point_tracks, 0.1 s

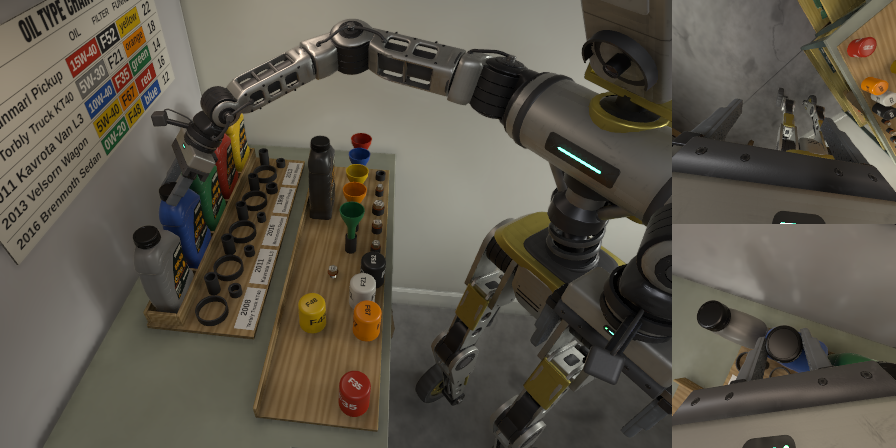R -339 -66 899, -58 75 32, -44 -62 65, 46. L 276 169 485, 0 72 69, -50 -60 62, 110. Base. Camera 812, 0 -72 -69
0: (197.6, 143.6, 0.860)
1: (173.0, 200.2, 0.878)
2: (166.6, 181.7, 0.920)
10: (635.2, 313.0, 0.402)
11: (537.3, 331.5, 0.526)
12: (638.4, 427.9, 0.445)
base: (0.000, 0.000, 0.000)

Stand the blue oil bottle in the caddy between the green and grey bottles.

0: (199.2, 145.6, 0.863)
1: (174.0, 200.4, 0.884)
2: (168.7, 184.8, 0.920)
10: (636.5, 313.2, 0.402)
11: (538.2, 331.6, 0.525)
12: (639.5, 428.1, 0.444)
